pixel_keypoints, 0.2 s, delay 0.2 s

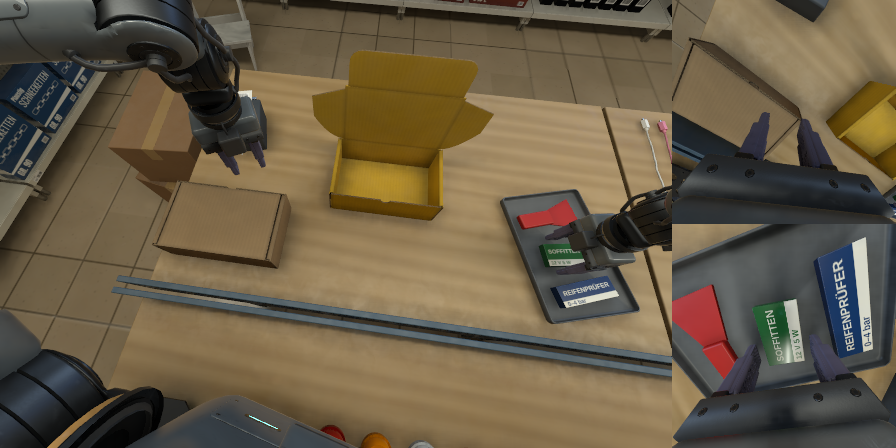R 507 67 592, 0 36 93, 2 93 -36, 69. L -170 -119 503, 1 37 93, 94 -31 12, 40. Base. Camera 1466, 0 -36 -93

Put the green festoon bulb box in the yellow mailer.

R768521521712519515724571520 L386335500 B500500500
